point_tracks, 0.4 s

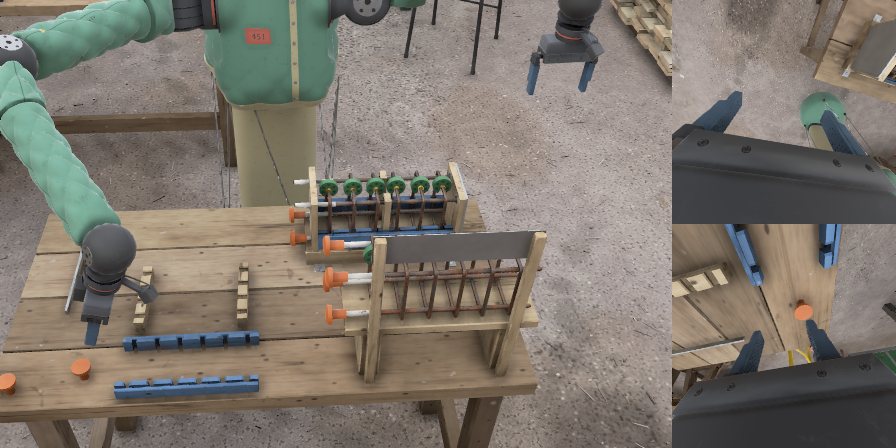R -455 190 1322, -34 71 62, 7 68 -73, 60. L 492 -305 1562, -2 73 68, -99 7 -11, 110. Base. Camera 1154, 2 -74 -68
0: (101.7, 282.0, 1.248)
1: (97.1, 307.5, 1.351)
2: (89.5, 340.5, 1.293)
10: (569.0, 36.6, 1.480)
11: (527.8, 87.5, 1.555)
12: (583.7, 84.4, 1.568)
base: (0.000, 0.000, 0.000)

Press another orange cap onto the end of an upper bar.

0: (94.6, 308.3, 1.247)
1: (79.3, 330.0, 1.344)
2: (71.1, 364.1, 1.285)
10: (569.1, 36.8, 1.480)
11: (527.8, 87.7, 1.555)
12: (583.8, 84.6, 1.569)
